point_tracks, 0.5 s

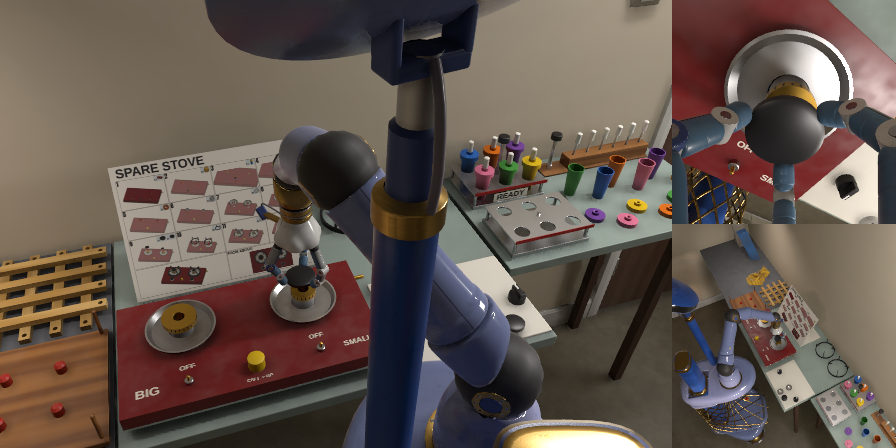R -72 100 1167, 1 78 62, 92 -25 30, 54, tips 0 -35 146, 31 18 146, -30 17 146. Base. Camera 948, -1 -78 -63
0: (296.2, 226.3, 1.092)
1: (281.5, 278.2, 1.155)
2: (316.4, 268.0, 1.178)
3: (0.000, -0.035, 0.146)
4: (0.031, 0.018, 0.146)
5: (-0.030, 0.017, 0.146)
base: (0.000, 0.000, 0.000)

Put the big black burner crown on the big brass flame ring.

0: (214.6, 237.0, 1.052)
1: (207.8, 289.1, 1.118)
2: (238.0, 280.4, 1.136)
3: (0.000, -0.025, 0.143)
4: (0.017, 0.010, 0.142)
5: (-0.017, 0.010, 0.142)
